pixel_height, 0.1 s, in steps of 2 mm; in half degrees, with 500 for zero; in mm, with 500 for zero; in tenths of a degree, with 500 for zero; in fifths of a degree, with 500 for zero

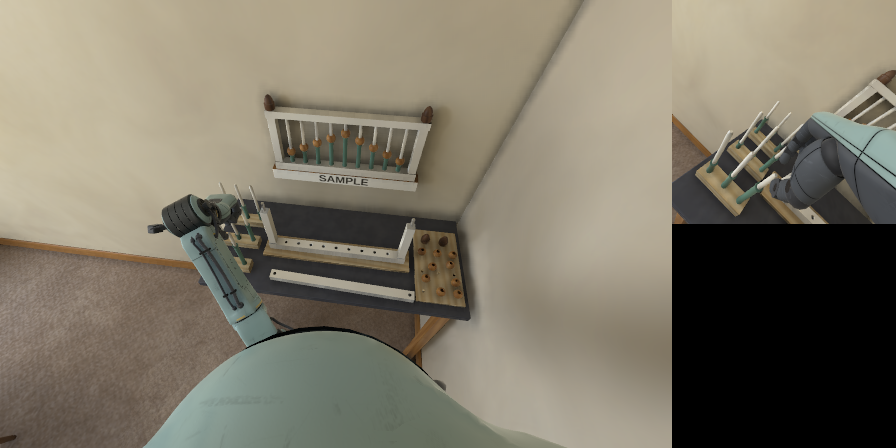R -321 651 483, -1 100 6, -4 -6 100, 14, tips 19 32 148, 20 80 150, 8 52 89, -13 48 80. Base. Head -9 53. Camera 1687, 0 79 61, 100 0 0

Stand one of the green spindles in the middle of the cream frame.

R226229514500500500499t500500500i500499500m500500500r500500500 B500500500 E500500
